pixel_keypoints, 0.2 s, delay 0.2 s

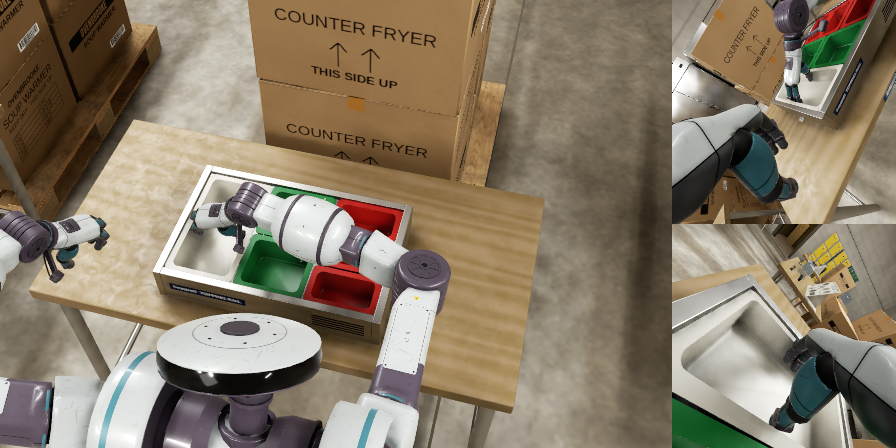R -293 24 2033, 10 34 94, -95 -24 19, 88, tips 16 8 155, 30 121 154, 6 113 157. L -585 66 1813, -21 43 88, -65 60 -46, 54, tips 21 -21 153, 30 -95 154, 6 -95 154. Base. Camera 1678, -2 -62 -78

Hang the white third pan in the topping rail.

R375487500403518501371505500t505504498i499478501m499493497 L244508500234557499262524501t500500500i500500500m500500500 B500500500
